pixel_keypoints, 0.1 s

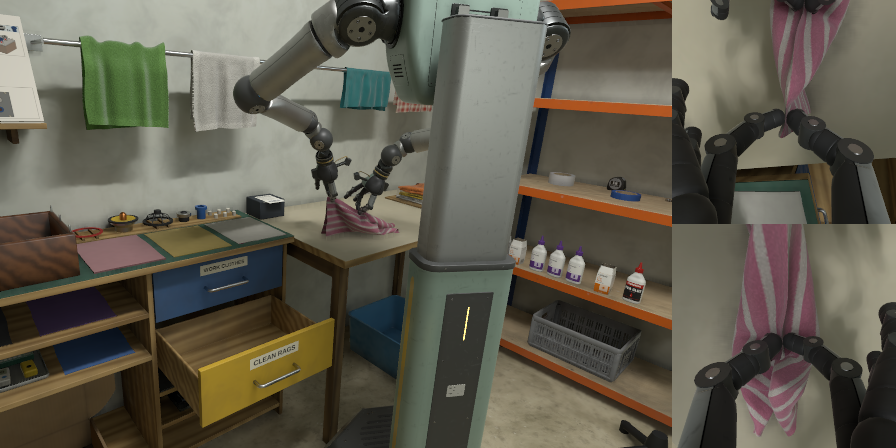R 89 -56 1687, -47 81 36, -37 -55 75, 0, tips 0 -11 144, 23 84 142, 0 6 146, -23 84 142. L -18 -100 1619, 13 76 63, 37 55 -74, 0, tips 0 11 145, 23 -84 142, 0 -7 145, -23 -84 142. Base. Camera 1286, 6 -96 -29

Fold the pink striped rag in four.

R538437501t500504498i500499500m500494497r500500500 L488421502494463504493460499t500496499i500501500m500505498r500500500 B500500500
